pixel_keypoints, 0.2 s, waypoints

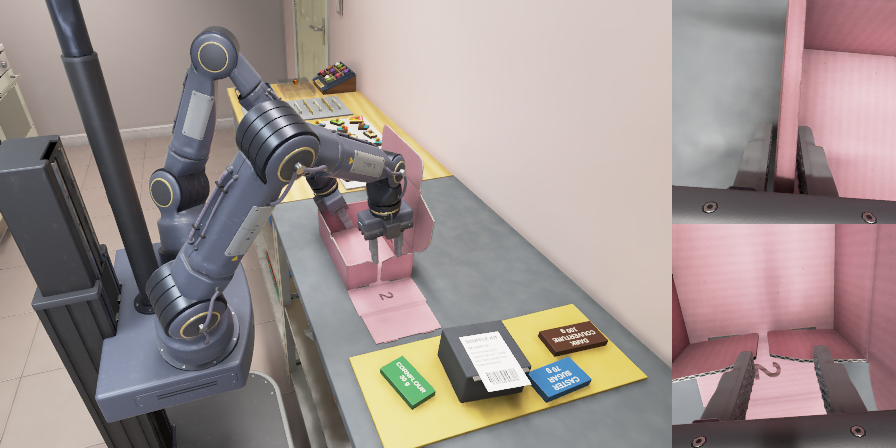R 114 68 1005, 10 80 59, 94 -26 20, 45. L 28 -8 1217, 42 67 61, 29 54 -79, 18. Base. Camera 708, 0 -83 -56

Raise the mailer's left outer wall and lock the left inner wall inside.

R547480502536550501562538501 L490447501510498503507490498 B500500500
